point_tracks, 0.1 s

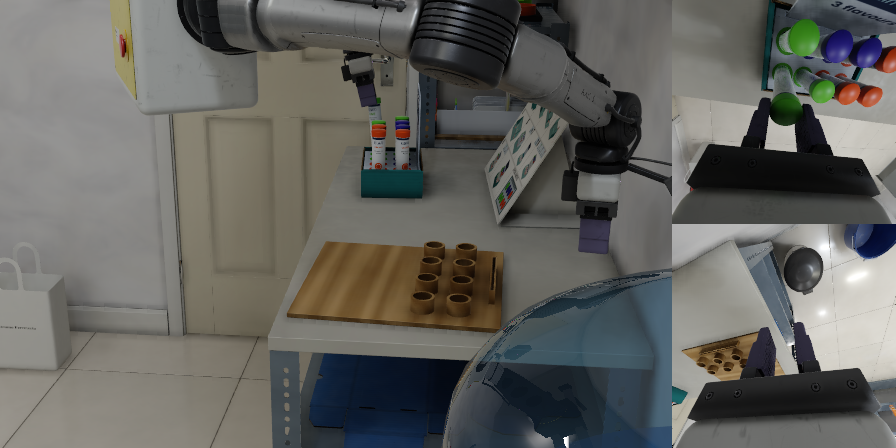R 356 22 1289, 1 94 34, -29 33 -90, 26. L 79 -300 2257, 22 96 20, -6 21 -97, 33. Base. Camera 1528, 0 -94 -34
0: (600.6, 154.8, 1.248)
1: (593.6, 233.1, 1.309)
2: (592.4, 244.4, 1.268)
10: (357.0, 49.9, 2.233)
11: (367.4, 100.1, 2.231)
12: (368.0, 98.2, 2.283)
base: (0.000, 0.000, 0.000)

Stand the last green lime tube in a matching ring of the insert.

0: (600.7, 154.6, 1.248)
1: (593.7, 232.9, 1.309)
2: (592.5, 244.2, 1.268)
10: (365.2, 55.8, 2.221)
11: (372.0, 107.0, 2.230)
12: (372.3, 104.0, 2.276)
